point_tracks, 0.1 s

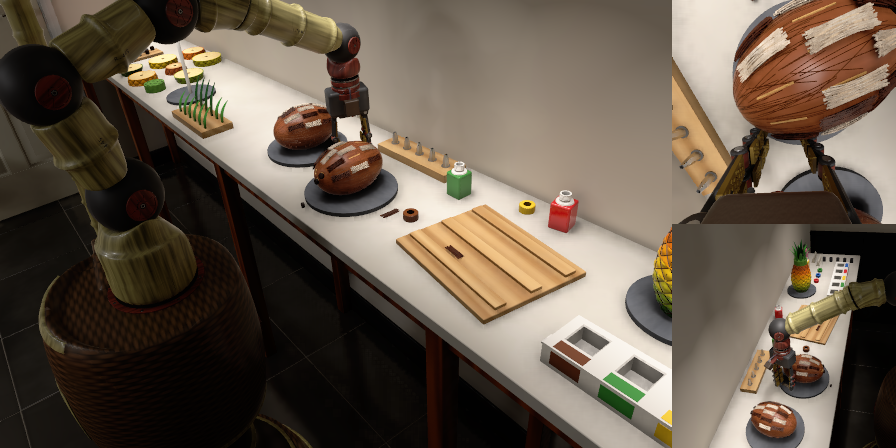R 41 -157 1348, 11 82 56, -96 22 -14, 50. Base. Camera 1510, -11 -83 -55
0: (347.3, 111.0, 1.281)
1: (366.0, 154.6, 1.353)
2: (338.2, 160.6, 1.343)
base: (0.000, 0.000, 0.000)

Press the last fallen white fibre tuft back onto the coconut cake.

0: (347.3, 111.2, 1.281)
1: (366.0, 154.7, 1.353)
2: (338.1, 160.8, 1.343)
